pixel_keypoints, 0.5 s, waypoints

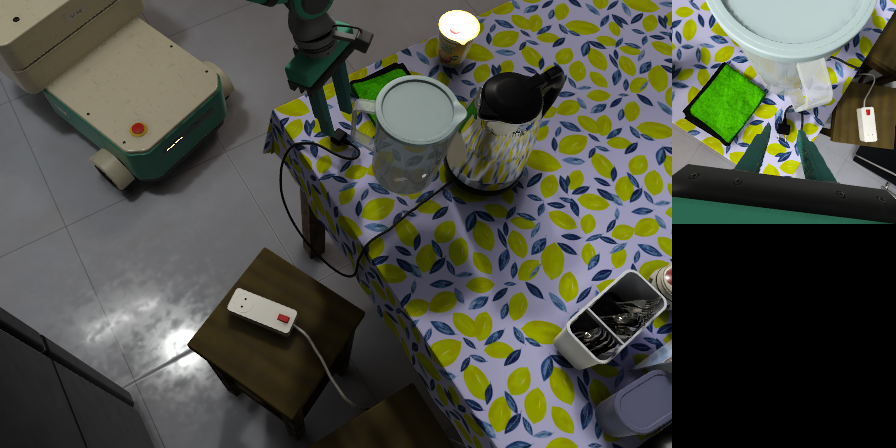R 1 -193 1106, 17 54 82, -56 74 -37, 48. Camera 1622, 2 -43 -90

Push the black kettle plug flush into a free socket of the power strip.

R490280516511336513493369516
